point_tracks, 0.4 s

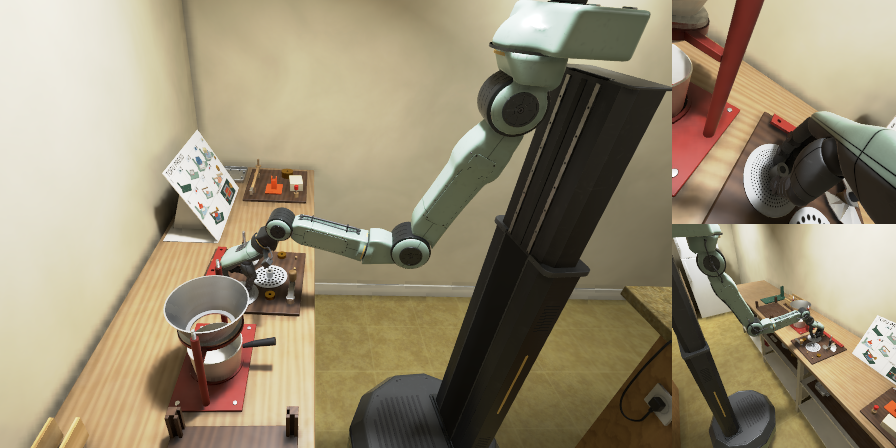R -285 188 1116, -7 84 53, -99 -13 7, 14, tips 20 35 149, 31 69 150, 8 67 150, -14 48 80. Base. Camera 809, 7 -84 -53
0: (235.0, 254.5, 1.053)
1: (243.4, 288.0, 1.115)
2: (232.1, 286.4, 1.118)
3: (0.020, 0.035, 0.149)
4: (0.031, 0.069, 0.150)
5: (0.008, 0.067, 0.150)
6: (-0.014, 0.048, 0.080)
base: (0.000, 0.000, 0.000)

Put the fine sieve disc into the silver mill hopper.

0: (234.5, 249.2, 1.042)
1: (240.7, 283.0, 1.105)
2: (234.0, 282.0, 1.107)
3: (0.022, 0.058, 0.143)
4: (0.028, 0.055, 0.146)
5: (0.007, 0.058, 0.146)
6: (-0.014, 0.048, 0.073)
